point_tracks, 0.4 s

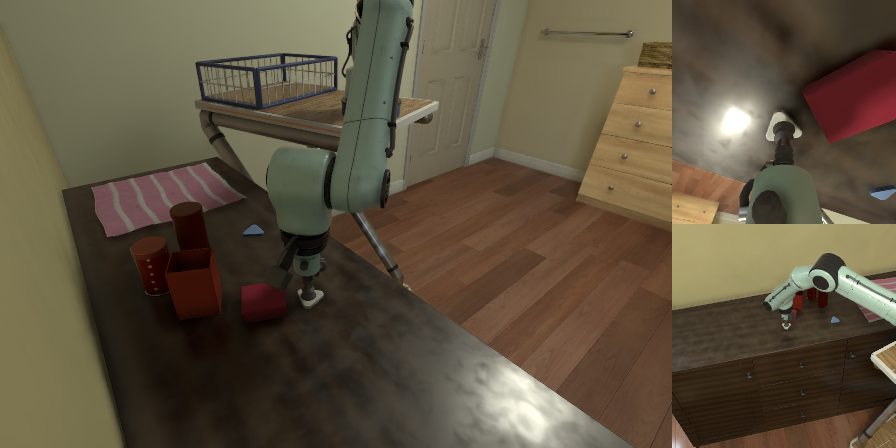R -43 113 554, 0 86 51, -100 -3 5, 0. Camera 385, 0 -86 -50
0: (304.3, 230.0, 0.493)
1: (313.8, 295.0, 0.554)
2: (301.2, 294.4, 0.555)

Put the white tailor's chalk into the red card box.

0: (301.3, 207.3, 0.475)
1: (311.4, 277.0, 0.535)
2: (298.4, 276.4, 0.536)
